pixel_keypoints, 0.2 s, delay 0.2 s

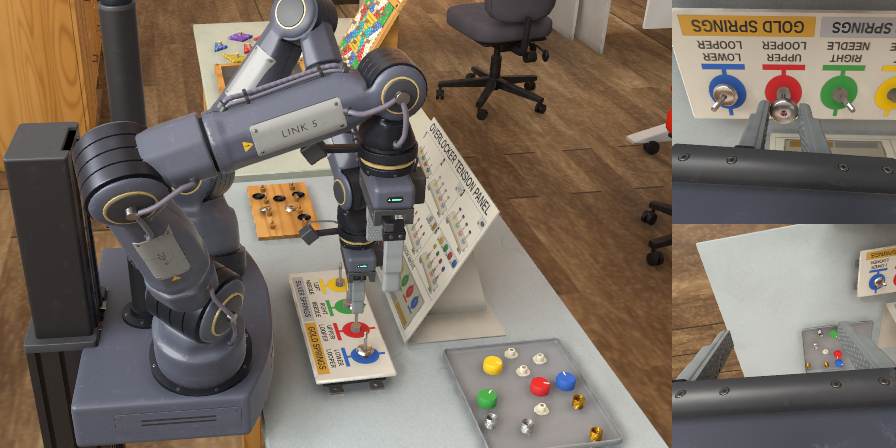R 57 39 1103, -2 87 49, -12 -49 87, 110. L 36 135 1577, -2 87 49, -11 -49 86, 29. Base. Camera 1839, 1 -87 -49

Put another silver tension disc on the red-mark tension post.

R549414500 L521528502517605500521625504 B500500500
